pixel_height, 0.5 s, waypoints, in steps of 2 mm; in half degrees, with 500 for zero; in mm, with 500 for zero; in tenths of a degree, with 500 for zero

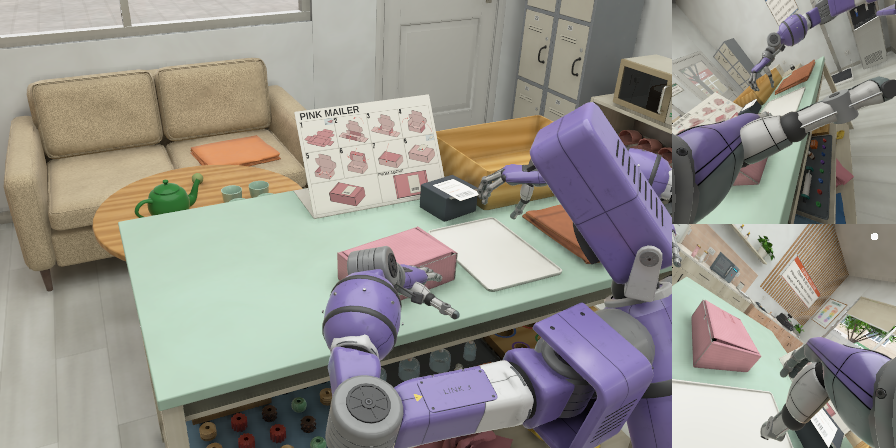R 388 723 1403, -41 89 19, -88 -45 18, 69, tips 17 -1 124, 21 79 125, 4 88 125, -12 74 121. L 142 755 1008, 9 98 15, -53 17 -83, 96, tips 122 -1 31, 26 -141 100, 4 -150 105, -17 -143 100. Base. Camera 1679, 0 48 88, 100 1 0

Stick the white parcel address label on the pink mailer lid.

R497196479507546520470t498522500i500494500m500485500r500500500 L412313462500500500500t500500499i500501501m500500500r500500500 B500500500
